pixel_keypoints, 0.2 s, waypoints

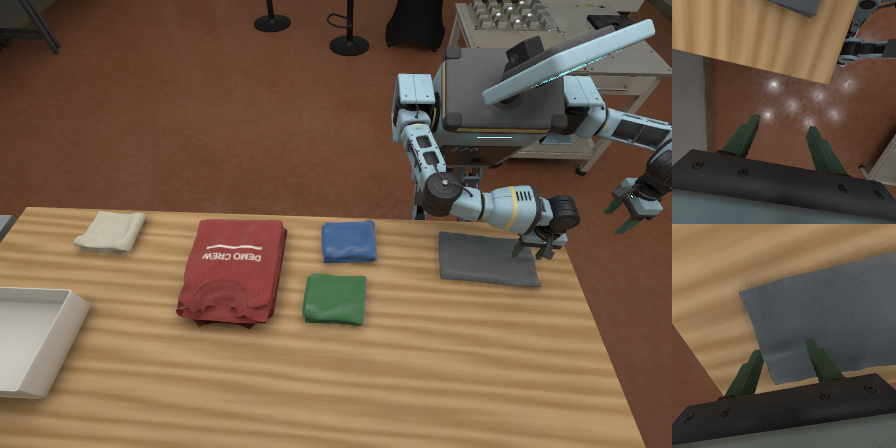R 591 94 1075, 1 59 81, -99 -9 8, 60. L 818 -11 1018, 0 60 80, 6 -80 60, 66. Base. Camera 981, -1 -59 -81

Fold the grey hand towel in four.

R707511502702546501675542502 L805452500 B500500500
